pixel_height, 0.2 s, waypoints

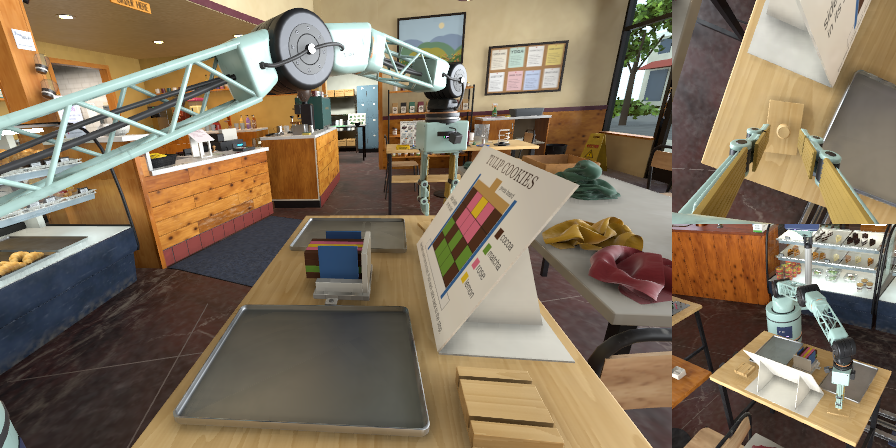R 283 289 935, -1 100 0, -100 -1 -9, 52. Base. Camera 367, -2 33 94, 100 5 0

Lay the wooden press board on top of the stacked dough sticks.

R435205078500499499500 B500500500
